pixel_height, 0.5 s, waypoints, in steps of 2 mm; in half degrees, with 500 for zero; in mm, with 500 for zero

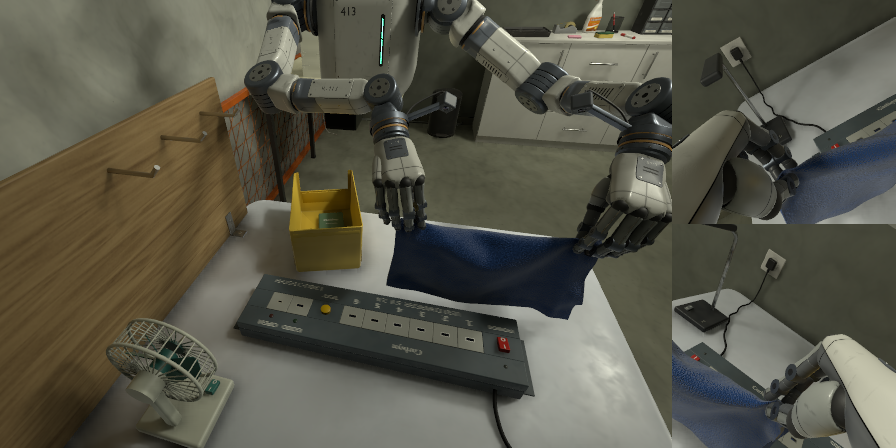R 117 336 424, 16 94 -29, -5 -28 -96, 0, tips 17 38 125, 26 50 126, 5 52 126, -12 47 122, -28 49 109. L 362 340 368, -28 96 -7, 30 16 94, 0, tips 17 -43 121, 22 -59 125, 4 -56 125, -12 -52 121, -27 -54 109. Camera 1259, -2 62 78, 100 3 0

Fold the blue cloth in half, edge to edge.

R410230435500500500500t501527488i493486494m500493497r500500500l500500500 L562249435500500500501t500486494i498512496m500504498r500500500l500500500
